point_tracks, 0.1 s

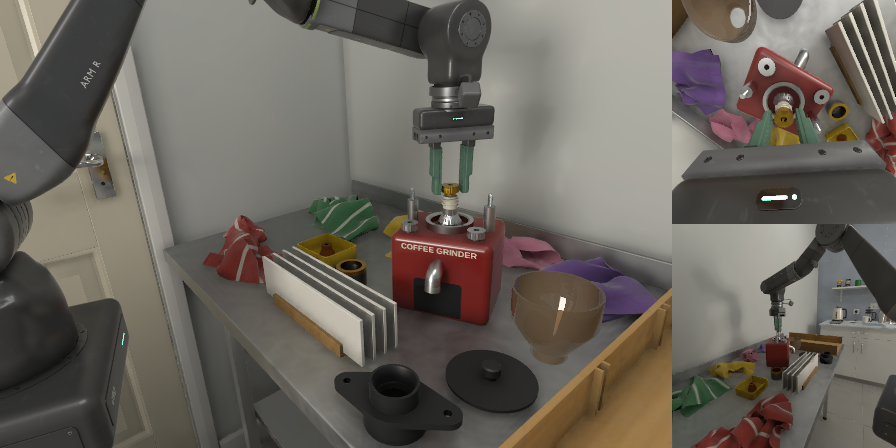R 181 -61 666, 6 93 35, -100 8 -4, 33. Base. Camera 396, -7 -93 -35
0: (451.9, 106.4, 0.623)
1: (465.4, 183.0, 0.667)
2: (432.7, 185.6, 0.665)
base: (0.000, 0.000, 0.000)

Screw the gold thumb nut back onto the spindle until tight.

0: (452.1, 106.3, 0.624)
1: (460.8, 181.1, 0.678)
2: (437.4, 187.5, 0.653)
